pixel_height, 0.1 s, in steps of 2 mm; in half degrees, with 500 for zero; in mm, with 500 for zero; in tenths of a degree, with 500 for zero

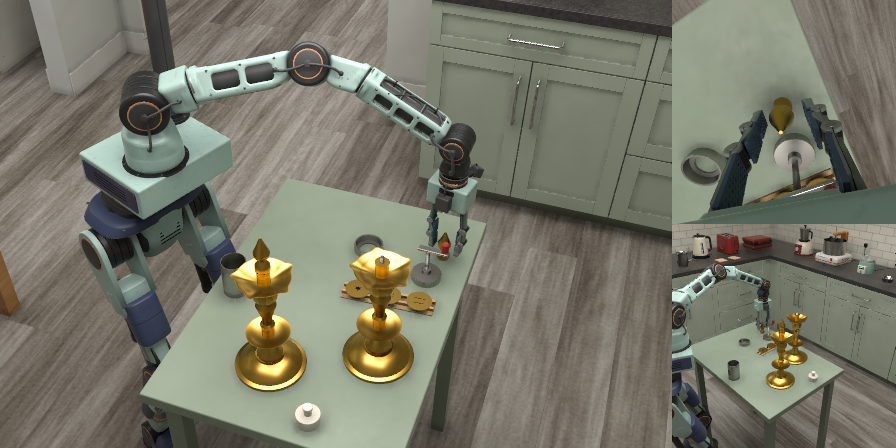R 249 1282 1427, -1 100 1, 85 1 -53, 52. Base. Camera 2132, 0 65 76, 100 1 0

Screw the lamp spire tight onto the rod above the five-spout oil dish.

R445242423500500500500 B500500500
